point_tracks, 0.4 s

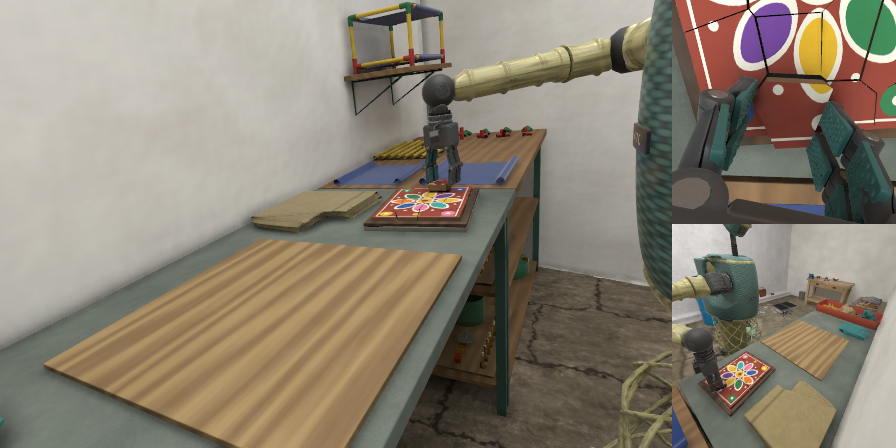R 300 -131 1158, 13 94 32, -72 -13 68, 55. Base. Camera 344, -13 -94 -31
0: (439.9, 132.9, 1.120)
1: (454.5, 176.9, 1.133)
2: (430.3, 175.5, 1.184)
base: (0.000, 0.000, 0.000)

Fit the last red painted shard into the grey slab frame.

0: (440.2, 135.3, 1.123)
1: (452.9, 179.0, 1.139)
2: (432.2, 177.7, 1.183)
